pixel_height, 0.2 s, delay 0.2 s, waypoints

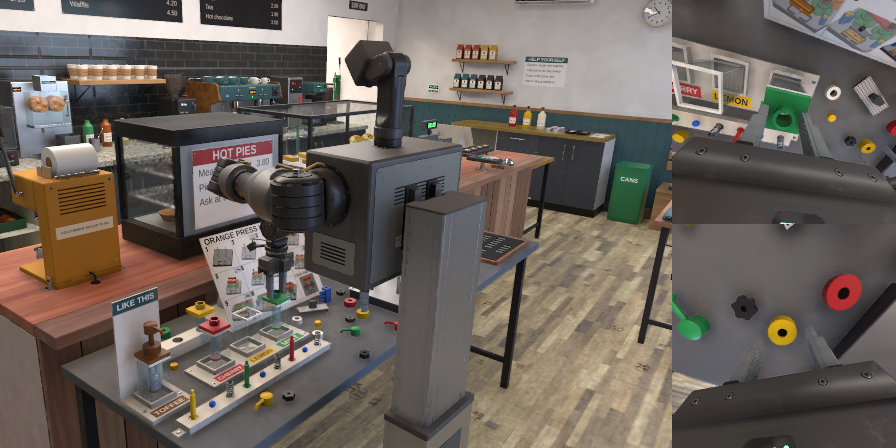R 121 810 1747, 0 100 0, -6 0 100, 58. L -159 701 1578, 0 100 0, 60 0 80, 43. Base. Camera 856, 1 29 96, 100 -3 0

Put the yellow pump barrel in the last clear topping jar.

R362303046500500500500 L272285175500500500503 B500500500
